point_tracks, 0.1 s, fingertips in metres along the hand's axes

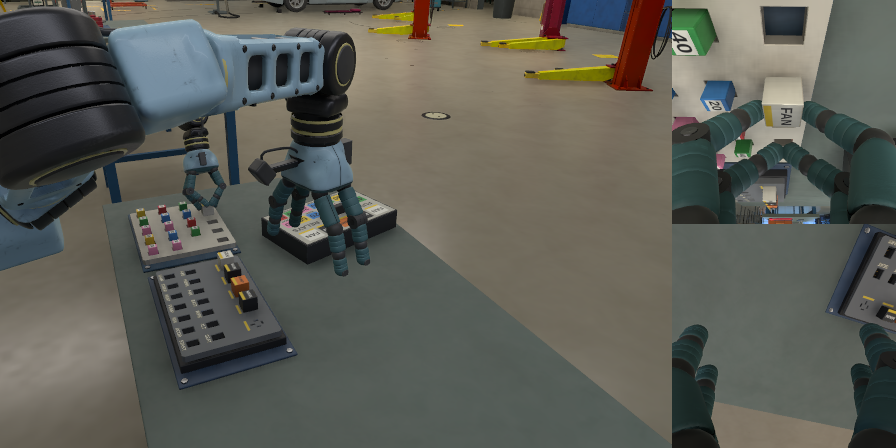R -25 20 673, -2 89 45, -68 -35 64, 112, tips 19 -66 131, 19 66 131, -19 66 131, -19 -66 131. L -321 -52 1325, 18 98 5, 90 -18 39, 23, tips 18 19 130, 19 -20 131, -19 -7 127, -19 6 127. Base. Camera 599, 2 -89 -46
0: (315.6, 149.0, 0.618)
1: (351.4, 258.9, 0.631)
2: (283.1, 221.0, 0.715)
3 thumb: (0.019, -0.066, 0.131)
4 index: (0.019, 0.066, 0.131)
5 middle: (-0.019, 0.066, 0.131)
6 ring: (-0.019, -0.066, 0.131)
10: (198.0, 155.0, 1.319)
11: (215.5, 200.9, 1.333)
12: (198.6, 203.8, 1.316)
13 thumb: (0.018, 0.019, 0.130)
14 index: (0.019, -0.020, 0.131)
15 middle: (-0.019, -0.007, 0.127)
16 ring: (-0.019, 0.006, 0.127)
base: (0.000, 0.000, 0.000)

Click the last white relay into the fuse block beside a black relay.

0: (315.5, 149.0, 0.618)
1: (351.4, 258.9, 0.630)
2: (283.1, 221.1, 0.715)
10: (197.6, 149.6, 1.312)
11: (212.2, 196.3, 1.323)
12: (201.2, 198.1, 1.313)
13 thumb: (0.018, 0.008, 0.127)
14 index: (0.019, -0.003, 0.125)
15 middle: (-0.019, -0.003, 0.125)
16 ring: (-0.019, 0.000, 0.124)
